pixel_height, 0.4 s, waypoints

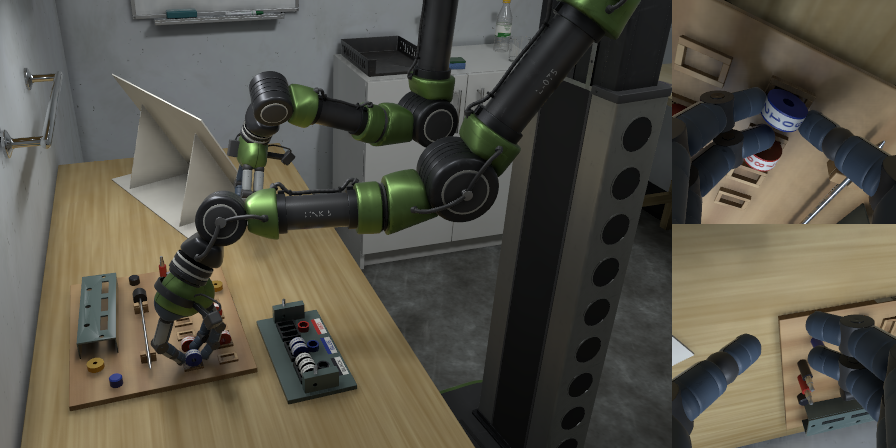R -178 600 1194, -17 95 -28, 36 -20 -91, 27, tips 0 -23 146, 12 21 146, -12 22 146. L -222 676 847, -3 99 10, -78 4 -62, 15, tips 0 17 144, 12 -18 147, -12 -12 145. Base. Camera 710, 0 47 88, 100 -1 0

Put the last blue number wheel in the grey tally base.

R242208110500500500501t500500500i500500500m500500500 L232324067483498489485t500494498i500509497 B500500500
